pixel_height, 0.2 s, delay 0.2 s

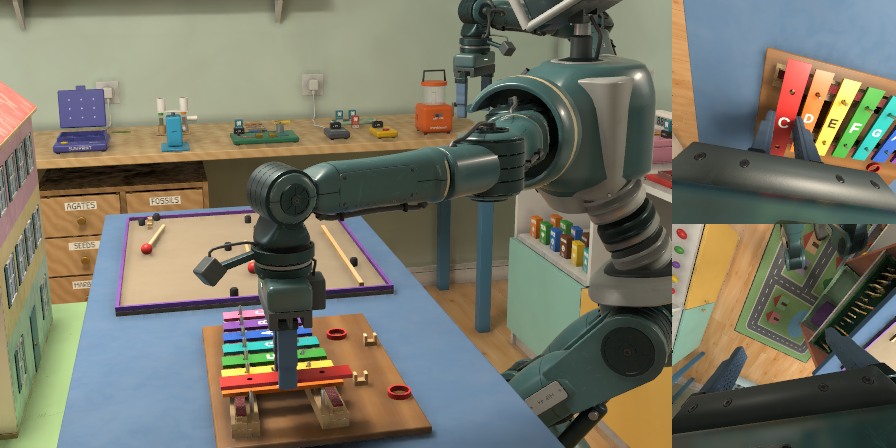R 297 277 1951, 0 100 0, -55 0 -84, 110. L -65 429 938, -1 100 0, -19 -1 98, 25. Base. Camera 505, 0 26 96, 100 2 0

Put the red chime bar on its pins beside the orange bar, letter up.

L284378066499500500475 B500500500
